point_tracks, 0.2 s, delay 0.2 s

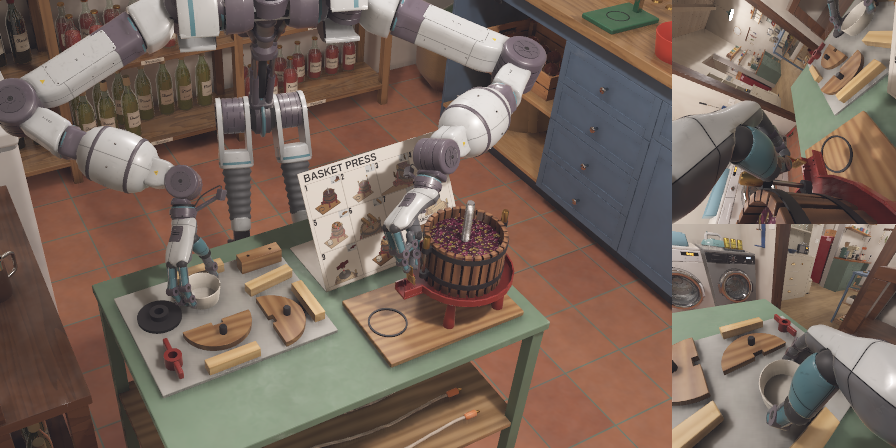R -322 150 2046, 32 83 45, -42 55 -72, 83, tips 22 6 153, 30 111 155, 6 108 155. L 167 89 1932, 18 96 20, 75 -27 60, 0, tips 22 -50 153, 26 -67 154, 8 -56 79. Base. Camera 1449, 3 -78 -62
0: (179.8, 244.7, 1.992)
1: (211.5, 273.1, 2.083)
2: (188.4, 299.2, 2.009)
3: (0.022, 0.006, 0.153)
4: (0.030, 0.111, 0.155)
5: (0.006, 0.108, 0.155)
10: (400.2, 211.2, 1.908)
11: (412.0, 261.3, 1.938)
12: (405.8, 263.9, 1.926)
13: (0.022, -0.050, 0.153)
14: (0.026, -0.067, 0.154)
15: (0.008, -0.056, 0.079)
base: (0.000, 0.000, 0.000)

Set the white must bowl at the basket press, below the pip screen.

0: (179.6, 242.8, 1.988)
1: (209.5, 273.4, 2.073)
2: (190.2, 295.2, 2.011)
3: (0.022, 0.019, 0.153)
4: (0.029, 0.101, 0.155)
5: (0.006, 0.104, 0.154)
10: (400.1, 211.1, 1.908)
11: (411.9, 261.2, 1.938)
12: (405.7, 263.9, 1.926)
13: (0.026, -0.064, 0.148)
14: (0.028, -0.053, 0.149)
15: (0.009, -0.055, 0.080)
